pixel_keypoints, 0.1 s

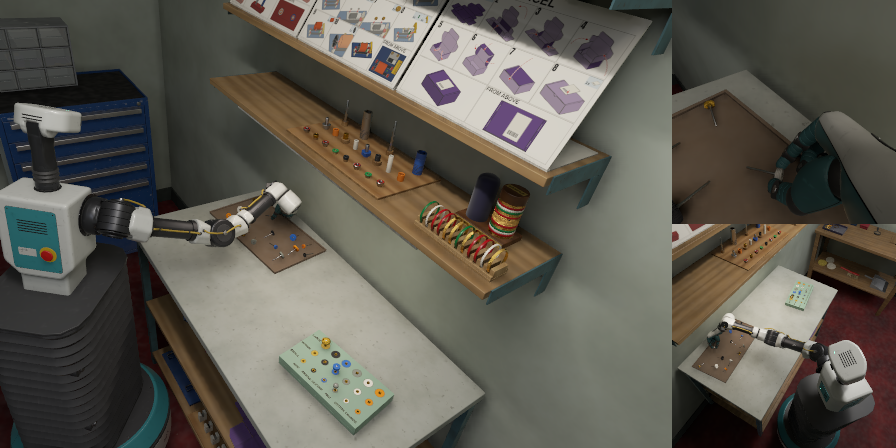R -255 -35 2053, -57 55 62, 39 -48 79, 3, tips 15 34 124, 16 60 125, 7 44 72, -10 40 64, -22 39 57. Base. Camera 1189, 13 -81 -57

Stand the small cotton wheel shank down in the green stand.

R452455494438482497440480493t500505499i500496499m500500498r500500498l500500499 B500500500
